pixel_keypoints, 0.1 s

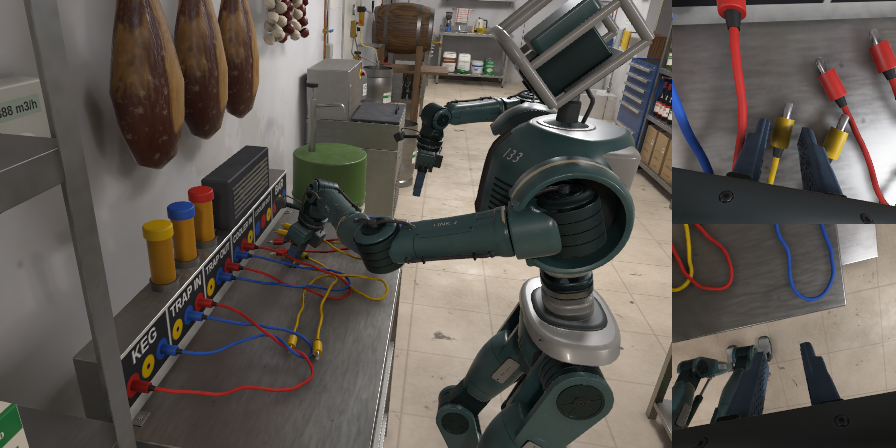R 227 -97 1448, -17 89 43, 18 -40 90, 32. L -108 87 1302, -38 75 54, 47 -35 81, 29. Base. Camera 647, 3 -91 -42

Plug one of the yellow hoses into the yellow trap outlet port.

R590386500 L473502503461549503451561503
